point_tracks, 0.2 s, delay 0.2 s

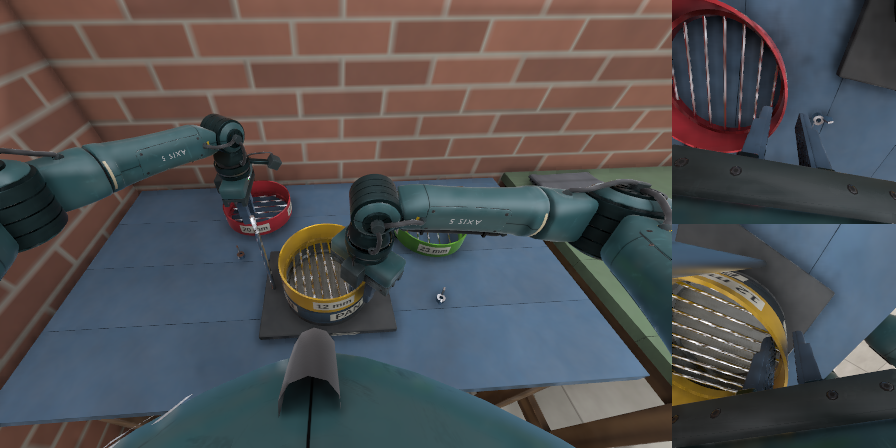R 46 121 483, -1 70 72, 75 48 -46, 21. L -213 -24 644, 0 70 72, 6 72 -69, 28. Base. Head -4 46. Camera 531, 0 -70 -72
0: (366.6, 247.9, 0.397)
1: (351.6, 282.5, 0.492)
2: (369.4, 295.9, 0.473)
10: (234.5, 172.1, 0.558)
11: (246.0, 220.0, 0.628)
12: (249.3, 206.5, 0.661)
base: (0.000, 0.000, 0.000)
head: (-0.070, 0.801)

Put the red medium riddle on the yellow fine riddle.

0: (367.0, 244.0, 0.390)
1: (350.0, 278.6, 0.487)
2: (371.3, 294.5, 0.465)
10: (235.6, 174.8, 0.563)
11: (246.9, 222.1, 0.633)
12: (250.1, 208.6, 0.666)
head: (-0.068, 0.801)
